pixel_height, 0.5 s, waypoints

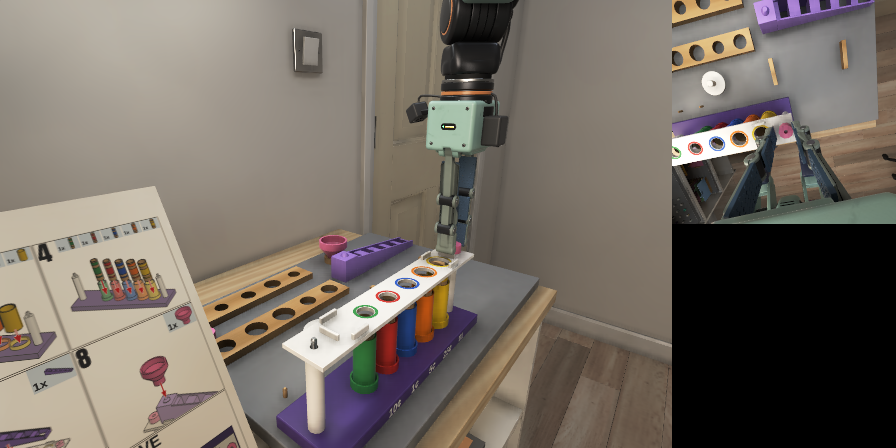R 165 187 507, 0 100 -1, 63 1 78, 30. Base. Camera 345, 0 32 95, 100 1 0

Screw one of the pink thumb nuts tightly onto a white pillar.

R452233158501372501500 B500500500
